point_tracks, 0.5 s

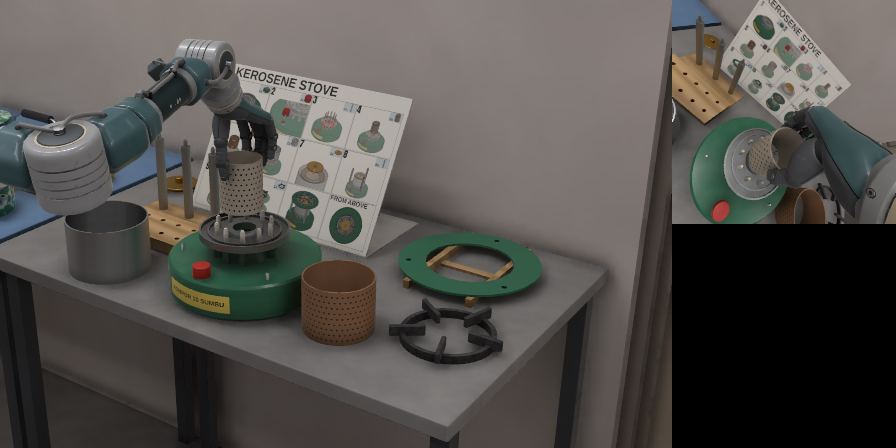R -162 -98 1744, -1 92 40, 44 -35 82, 64, tips 14 7 124, 21 85 125, 4 87 126, -12 82 122, -27 82 109. Base. Camera 840, 1 -91 -40
0: (234.0, 92.3, 1.696)
1: (222.7, 171.2, 1.709)
2: (249.4, 155.5, 1.778)
3: (0.014, 0.007, 0.124)
4: (0.021, 0.085, 0.125)
5: (0.004, 0.087, 0.126)
6: (-0.012, 0.082, 0.122)
7: (-0.027, 0.082, 0.109)
base: (0.000, 0.000, 0.000)

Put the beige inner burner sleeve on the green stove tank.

0: (237.1, 100.6, 1.699)
1: (228.0, 177.7, 1.718)
2: (250.2, 164.6, 1.775)
3: (0.014, 0.019, 0.124)
4: (0.020, 0.079, 0.125)
5: (0.004, 0.083, 0.125)
6: (-0.012, 0.081, 0.122)
